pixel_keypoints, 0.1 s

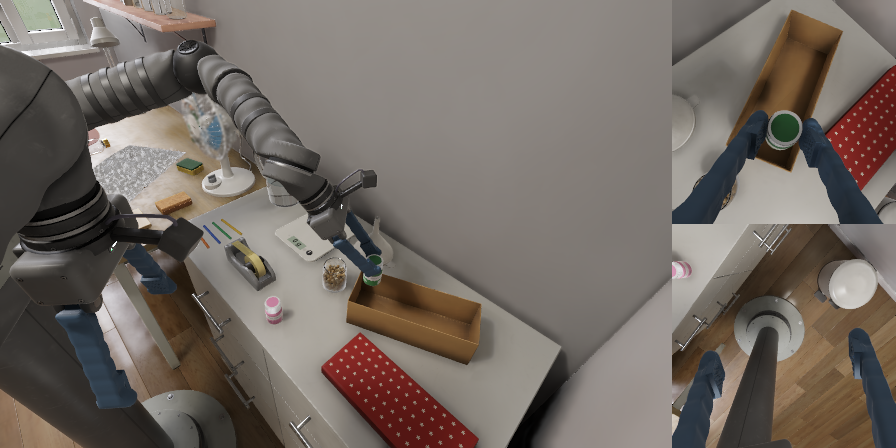R -222 125 375, -2 77 64, 9 64 -76, 124. L 70 72 655, 57 68 46, -13 63 -77, 33. Camera 657, 2 -77 -64

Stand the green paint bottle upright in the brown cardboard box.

R260553500326589500279760500 L526500537554578522559554512
